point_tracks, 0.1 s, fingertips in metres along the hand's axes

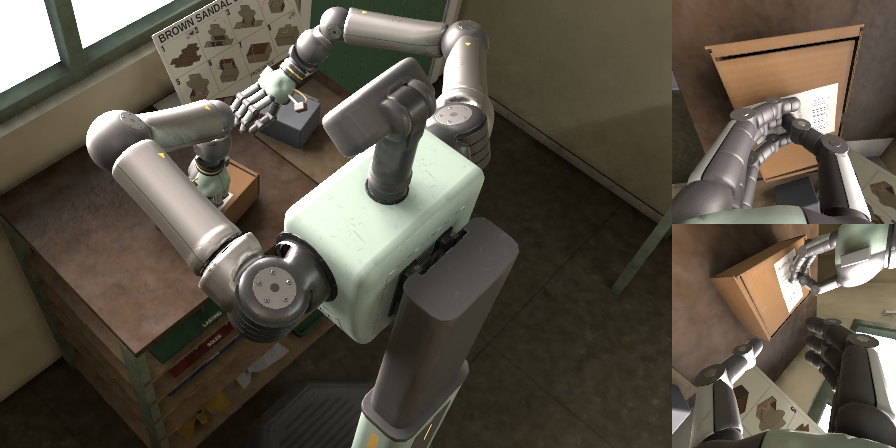R -204 -229 1774, -66 73 17, -40 -16 -90, 50, tips 0 -35 145, 23 33 147, 0 33 147, -23 33 147. L -295 -57 1744, -21 45 87, -70 -69 19, 0, tips 0 5 143, 23 8 141, 0 -6 145, -23 8 141. Base. Camera 2348, 8 -58 -81
0: (280.2, 83.7, 1.754)
1: (254.0, 127.5, 1.806)
2: (238.5, 119.3, 1.743)
3 thumb: (0.000, -0.035, 0.145)
4 index: (0.023, 0.033, 0.147)
5 middle: (0.000, 0.033, 0.147)
6 ring: (-0.023, 0.033, 0.147)
10: (207.9, 170.6, 1.640)
11: (201.6, 194.8, 1.746)
12: (207.5, 200.9, 1.742)
13 thumb: (0.000, 0.005, 0.143)
14 index: (0.023, 0.008, 0.141)
15 middle: (0.000, -0.006, 0.145)
16 ring: (-0.023, 0.008, 0.141)
base: (0.000, 0.000, 0.000)

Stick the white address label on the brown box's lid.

0: (279.6, 83.6, 1.755)
1: (253.5, 127.4, 1.807)
2: (238.0, 119.1, 1.744)
10: (202.5, 168.0, 1.650)
11: (196.4, 192.7, 1.755)
12: (202.2, 198.7, 1.751)
13 thumb: (0.000, -0.014, 0.132)
15 middle: (0.000, 0.008, 0.141)
